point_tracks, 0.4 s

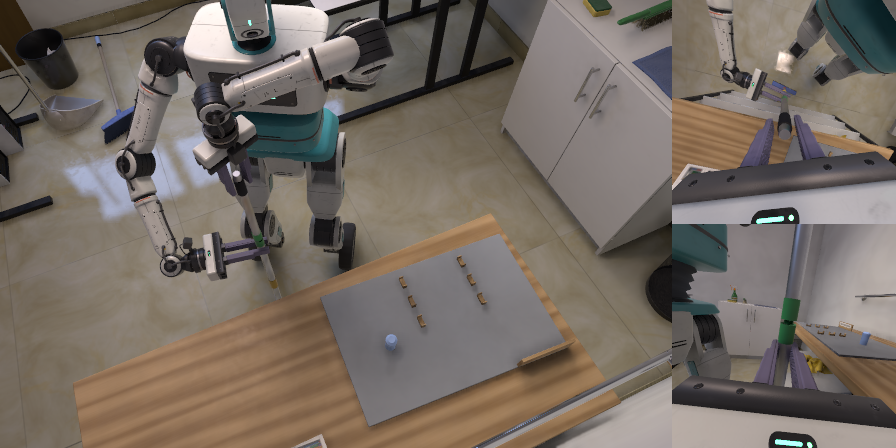R -204 62 1423, 97 -21 9, 23 84 -49, 21. L -222 -93 1146, 2 49 87, 70 -63 34, 38. Base. Camera 1309, -3 -50 -87
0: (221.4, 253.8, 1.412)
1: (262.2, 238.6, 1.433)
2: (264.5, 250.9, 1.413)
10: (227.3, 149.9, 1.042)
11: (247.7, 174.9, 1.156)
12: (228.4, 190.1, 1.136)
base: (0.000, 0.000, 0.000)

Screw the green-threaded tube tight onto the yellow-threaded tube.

0: (221.4, 253.7, 1.411)
1: (262.8, 241.5, 1.427)
2: (264.0, 247.6, 1.417)
10: (227.2, 149.7, 1.042)
11: (241.4, 179.7, 1.149)
12: (234.8, 185.0, 1.143)
